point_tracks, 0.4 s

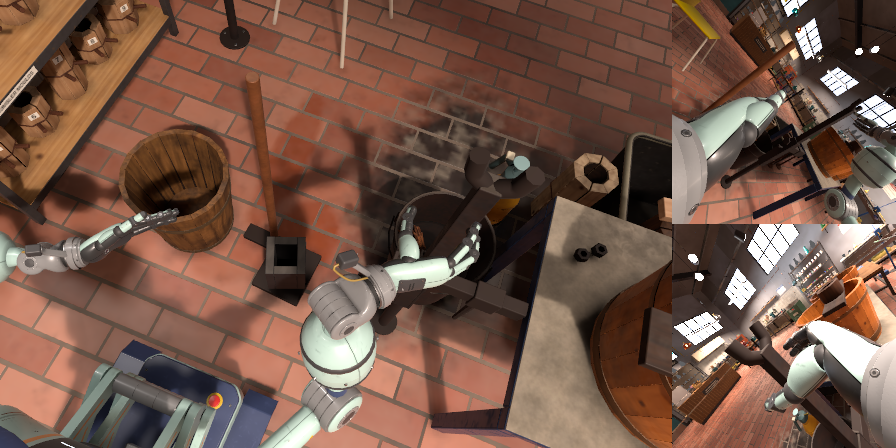R 164 -3 742, 35 -75 56, 94 30 -19, 83, tips 15 -1 124, 21 100 126, 4 95 125, -12 96 121. L -370 63 946, 89 44 -13, -45 80 -40, 28, tips 55 -104 75, 26 -140 101, 5 -154 102, -18 -145 97. Camera 1719, 7 -39 -92
0: (420.7, 284.0, 0.675)
1: (408.2, 211.2, 0.752)
2: (472.6, 230.8, 0.732)
3: (0.015, -0.001, 0.124)
4: (0.021, 0.100, 0.126)
5: (0.004, 0.095, 0.125)
6: (-0.012, 0.096, 0.121)
10: (99.6, 228.3, 0.961)
11: (142.0, 264.9, 0.936)
12: (156.6, 244.9, 0.956)
13: (0.055, -0.104, 0.075)
14: (0.026, -0.140, 0.101)
15: (0.005, -0.154, 0.102)
16: (-0.018, -0.145, 0.097)

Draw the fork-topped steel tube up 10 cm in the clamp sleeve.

0: (375.1, 256.9, 0.671)
1: (369.5, 202.0, 0.772)
2: (431.1, 210.6, 0.734)
3: (0.015, -0.001, 0.125)
4: (0.021, 0.095, 0.125)
6: (-0.012, 0.095, 0.121)
10: (99.5, 228.3, 0.961)
11: (141.7, 265.0, 0.936)
12: (156.6, 244.8, 0.955)
14: (0.027, -0.143, 0.098)
